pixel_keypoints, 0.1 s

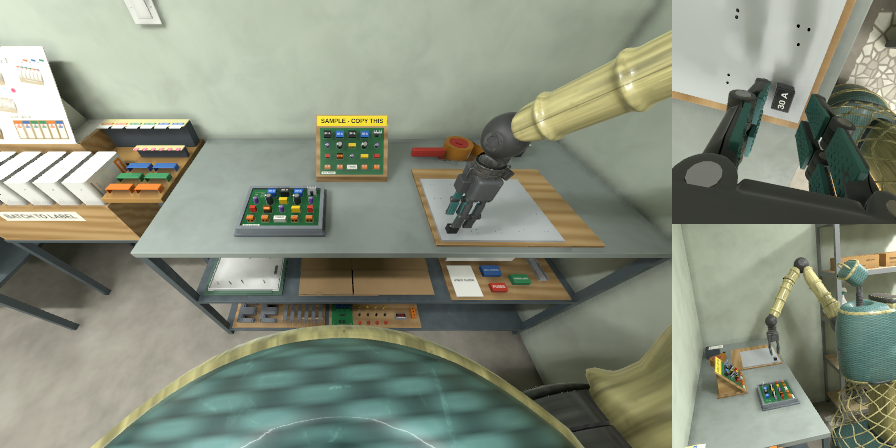R 338 -23 638, 1 65 76, -1 76 -65, 38. Base. Camera 554, 0 -65 -76

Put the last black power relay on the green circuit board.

R641437508619477507625500507 B500500500
